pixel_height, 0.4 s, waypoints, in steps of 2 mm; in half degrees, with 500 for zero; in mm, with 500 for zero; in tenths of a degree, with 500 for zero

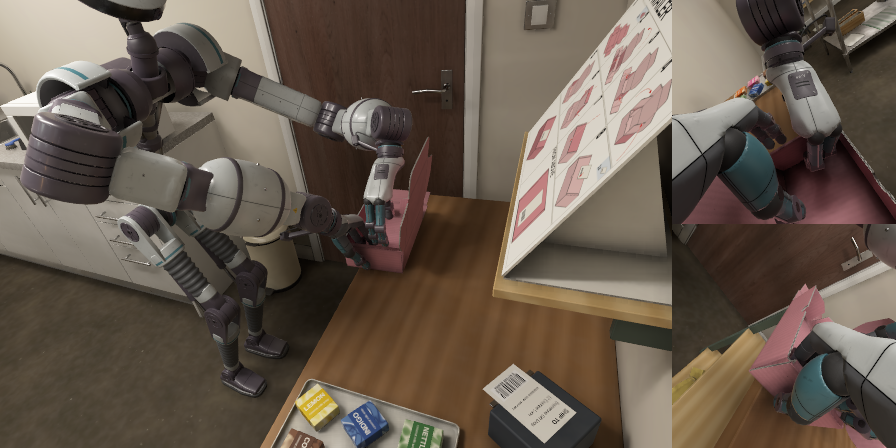R -36 710 826, 38 90 -21, 37 6 93, 5, tips 22 45 152, 30 69 153, 6 70 153. L 19 633 862, 4 100 -4, 33 2 95, 89, tips 21 -5 153, 30 -112 155, 5 -117 156. Base. Camera 1576, -9 58 81, 99 16 0

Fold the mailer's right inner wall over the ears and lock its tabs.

R366260432500499500495t501510497i500495498m500498499 L381210482498467503505t500504500i499497500m501502498 B500500500
